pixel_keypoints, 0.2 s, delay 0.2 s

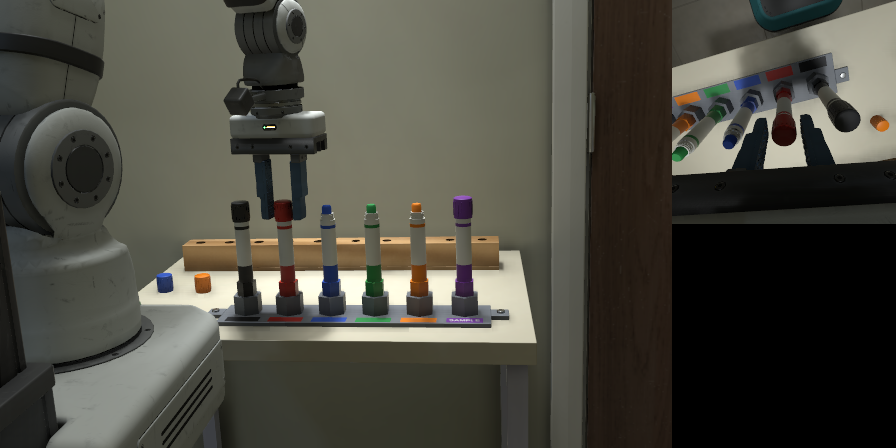R -66 -18 1032, 5 97 22, -94 -3 34, 32. Base. Camera 353, -5 -97 -23

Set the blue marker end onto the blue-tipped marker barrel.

R433284495460425507419430484 B500500500
